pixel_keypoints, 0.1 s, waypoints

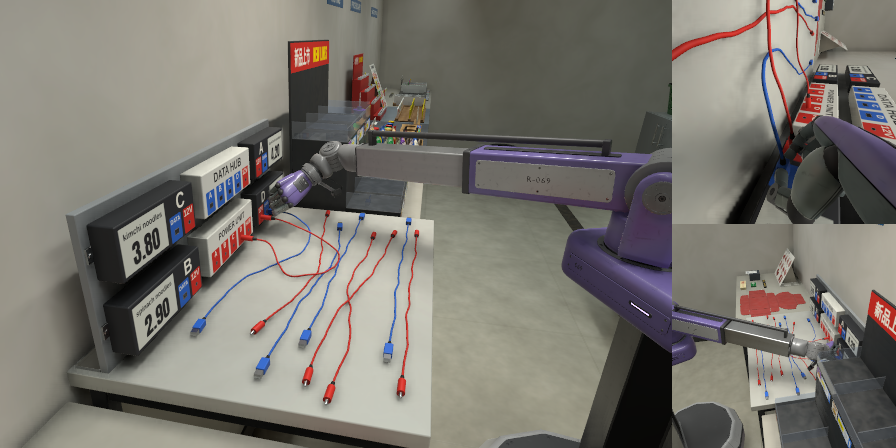R -176 -33 1241, -76 49 43, -25 40 -88, 0, tips 19 35 104, 19 58 103, 7 32 70, -8 29 64, -17 31 57. Base. Camera 1354, 2 -92 -39

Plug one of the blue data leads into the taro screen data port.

R463448500434480501431484501t502526480i505477481m500500500r500500499l501500500 B501500500
